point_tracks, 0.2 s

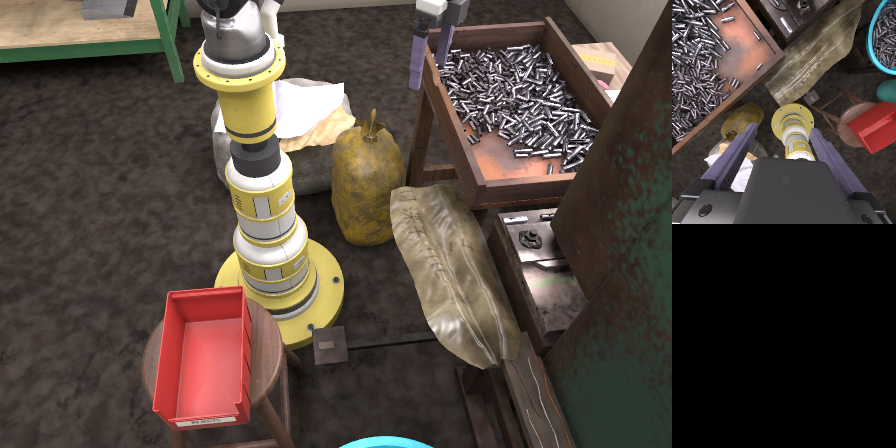R 158 -263 848, 0 62 78, -61 62 -50, 77. Camera 1424, 0 -62 -78
0: (439.0, -0.1, 0.754)
1: (441.9, 55.5, 0.872)
2: (412.6, 82.3, 0.823)

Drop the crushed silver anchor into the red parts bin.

0: (452.9, 17.6, 0.758)
1: (450.0, 72.4, 0.872)
2: (429.7, 96.0, 0.831)
